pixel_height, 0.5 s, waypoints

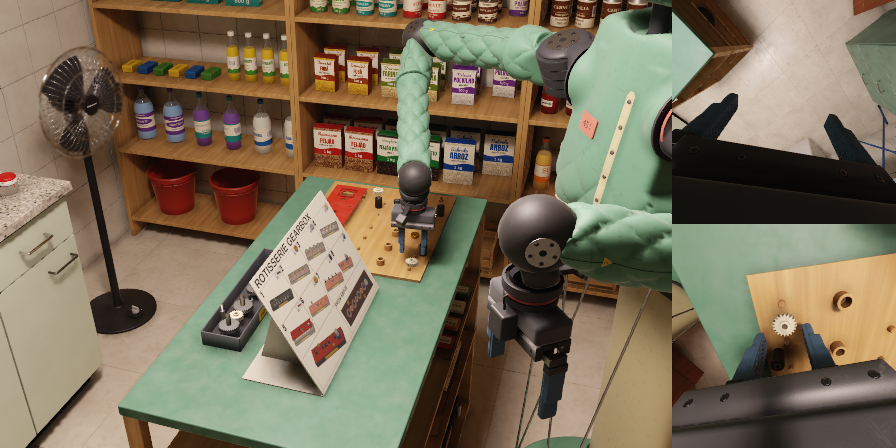R 176 1076 1716, 0 100 1, -97 0 23, 45. L 215 650 729, 0 100 0, 33 0 -94, 110. Base. Camera 1135, -1 50 86, 100 3 0

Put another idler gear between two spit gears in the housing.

R411258024500499500500 L520375486500500500500 B500500500
